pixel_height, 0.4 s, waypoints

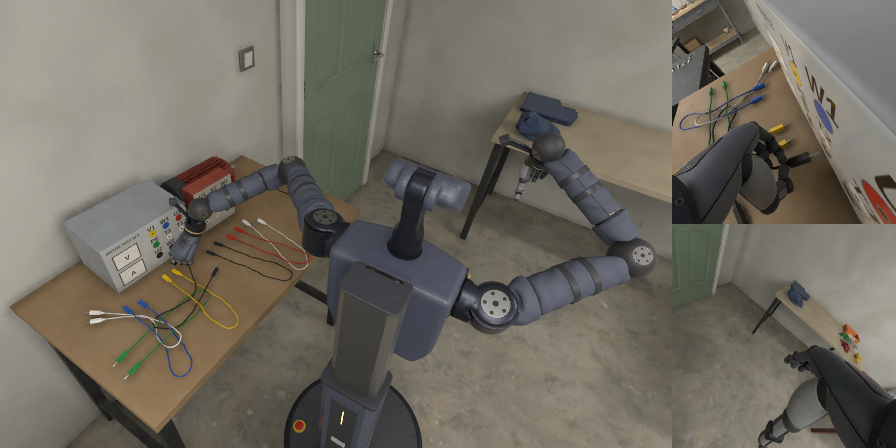R 589 711 964, 0 100 0, 49 0 87, 96, tips 15 -12 123, 21 106 124, 4 106 125, -13 107 122, -28 104 102. L -442 1076 949, -7 96 28, 51 -20 84, 0, tips 17 -38 106, 19 -52 108, 7 -45 63, -10 -43 56, -22 -42 51. Base. Camera 1107, 4 68 73, 100 -7 0

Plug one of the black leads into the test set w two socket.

R520186396t500500500 L181256031500500500501t503486492i503513492m500500501r500500500l500500500 B500500500
